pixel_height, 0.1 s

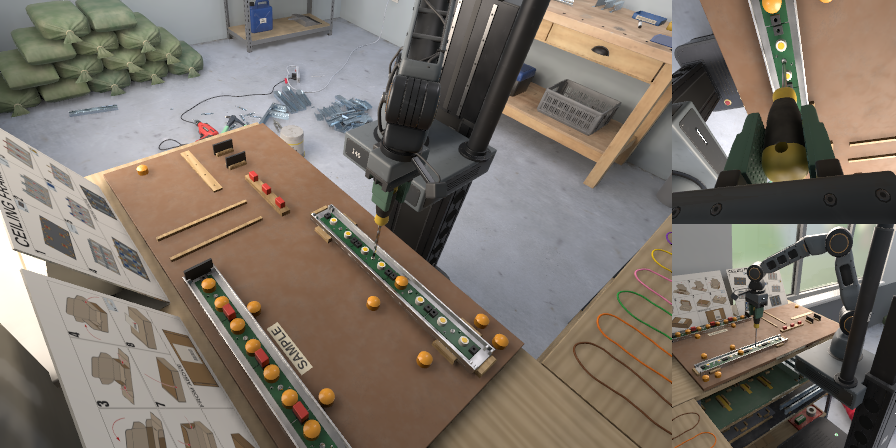R 140 467 546, 0 100 0, -77 0 -63, 31. Base. Camera 680, 6 71 70, 100 -9 0

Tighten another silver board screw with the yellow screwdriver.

R388196212500441500491 B500500500
